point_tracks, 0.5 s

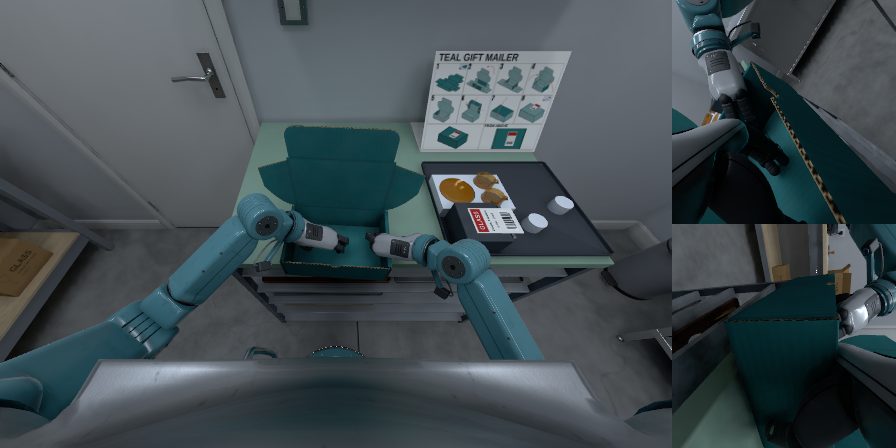R 122 42 593, 1 -15 99, -100 -10 0, 9, tips 13 34 123, 22 56 124, 4 59 124. L -33 64 587, 0 32 95, -100 -1 1, 66, tips 15 -6 124, 21 -88 125, 4 -87 126. Base. Head 0 56. Camera 541, 0 -56 -83
0: (392.1, 251.0, 0.474)
1: (386.7, 239.2, 0.593)
2: (375.9, 238.2, 0.592)
3: (0.013, 0.034, 0.123)
4: (0.022, 0.056, 0.124)
5: (0.004, 0.059, 0.124)
10: (319.1, 235.0, 0.473)
11: (305.9, 247.2, 0.587)
12: (338.8, 247.5, 0.587)
13: (0.015, -0.006, 0.124)
14: (0.021, -0.088, 0.125)
15: (0.004, -0.087, 0.126)
base: (0.000, 0.000, 0.000)
head: (0.001, 0.980)

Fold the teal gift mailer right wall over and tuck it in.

0: (392.3, 250.3, 0.478)
1: (385.3, 237.3, 0.596)
2: (377.9, 236.2, 0.596)
3: (0.019, 0.059, 0.112)
4: (0.020, 0.042, 0.118)
5: (0.004, 0.051, 0.121)
10: (320.8, 238.8, 0.488)
11: (305.0, 250.1, 0.599)
12: (336.9, 251.3, 0.602)
14: (0.025, -0.086, 0.126)
head: (0.004, 0.978)
